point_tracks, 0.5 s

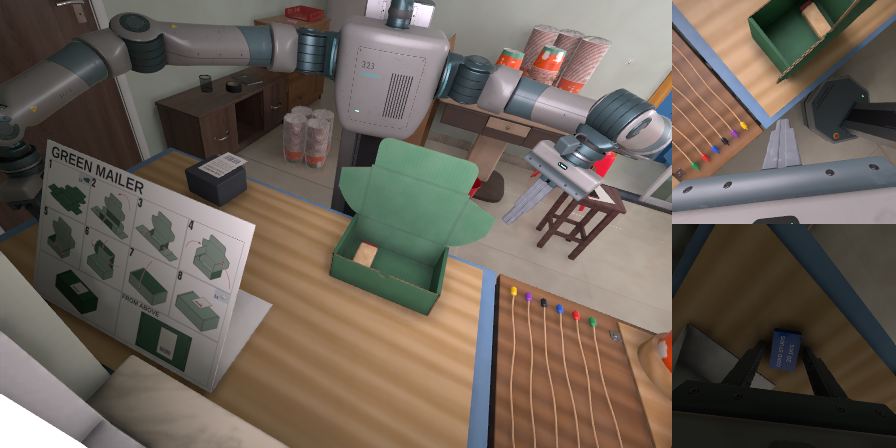R -601 14 716, 0 72 69, -20 -68 71, 67. L 397 -14 704, -36 67 65, -54 -72 44, 0. Base. Camera 585, 13 -73 -67
0: (41.1, 187.4, 0.633)
1: (67.4, 242.6, 0.685)
2: (82.1, 216.4, 0.747)
10: (552.4, 176.3, 0.626)
11: (505.9, 213.6, 0.709)
12: (512.9, 219.9, 0.700)
base: (0.000, 0.000, 0.000)

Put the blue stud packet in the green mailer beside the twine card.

0: (41.3, 187.2, 0.633)
1: (69.7, 238.5, 0.694)
2: (80.2, 219.8, 0.738)
10: (552.4, 176.3, 0.626)
11: (505.9, 213.7, 0.709)
12: (512.8, 219.9, 0.700)
